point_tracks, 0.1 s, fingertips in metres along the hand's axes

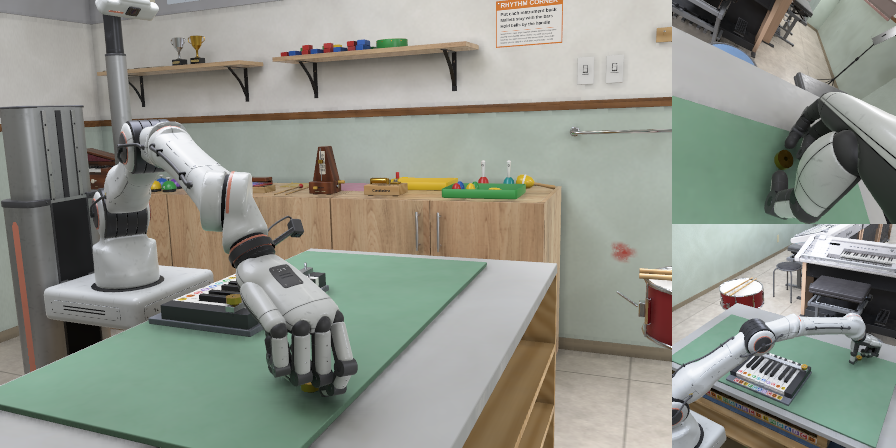R -36 230 894, 5 98 17, 69 9 -71, 23, tips 23 35 155, 24 97 156, 9 62 105, -14 57 94, -30 56 84. Base. Camera 387, -4 -98 -17
0: (304.2, 306.3, 0.874)
1: (298.6, 386.4, 0.910)
2: (319.5, 395.0, 0.879)
3 thumb: (0.023, 0.035, 0.155)
4 index: (0.024, 0.097, 0.156)
5 middle: (0.009, 0.062, 0.105)
6 ring: (-0.014, 0.057, 0.094)
7 little: (-0.030, 0.056, 0.084)
base: (0.000, 0.000, 0.000)

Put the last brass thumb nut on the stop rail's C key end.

0: (304.3, 308.0, 0.875)
1: (298.8, 388.0, 0.910)
2: (319.6, 396.6, 0.879)
3 thumb: (0.023, 0.035, 0.154)
4 index: (0.024, 0.098, 0.156)
